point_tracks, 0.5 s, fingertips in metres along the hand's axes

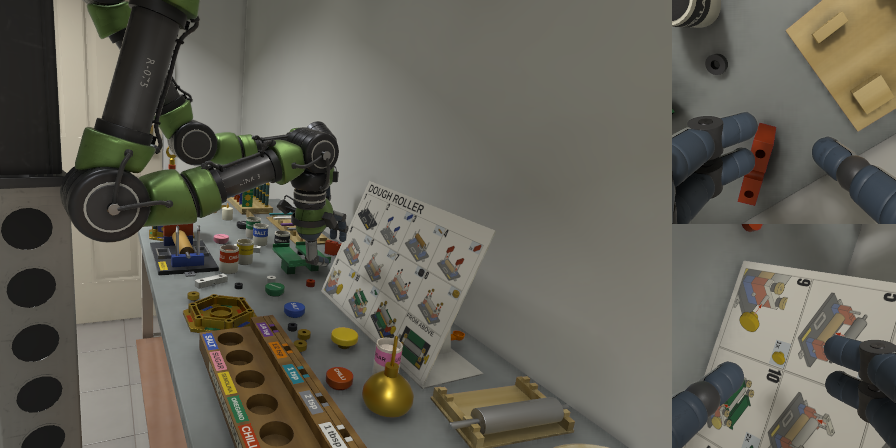R -11 49 979, 28 55 79, 43 -81 41, 47, tips 0 -32 145, 12 31 147, -12 31 147. L -47 -31 1405, -11 97 23, 29 -19 94, 32, tips 0 25 145, 12 -24 147, -12 -24 147. Base. Camera 456, 10 -96 -26
0: (311.5, 214.1, 0.884)
1: (322.8, 259.9, 0.965)
2: (336.5, 233.5, 0.993)
3 thumb: (0.000, -0.032, 0.145)
4 index: (0.012, 0.031, 0.147)
5 middle: (-0.012, 0.031, 0.147)
10: (323.5, 173.0, 1.377)
11: (322.2, 211.3, 1.429)
12: (316.6, 214.2, 1.380)
13 thumb: (0.000, 0.025, 0.145)
14 index: (0.012, -0.024, 0.147)
15 middle: (-0.012, -0.024, 0.147)
base: (0.000, 0.000, 0.000)

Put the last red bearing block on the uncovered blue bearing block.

0: (311.7, 214.4, 0.884)
1: (323.1, 260.0, 0.965)
2: (336.7, 233.7, 0.992)
10: (340.2, 193.0, 1.347)
11: (339.9, 231.1, 1.401)
12: (331.9, 234.7, 1.356)
13 thumb: (0.000, 0.024, 0.145)
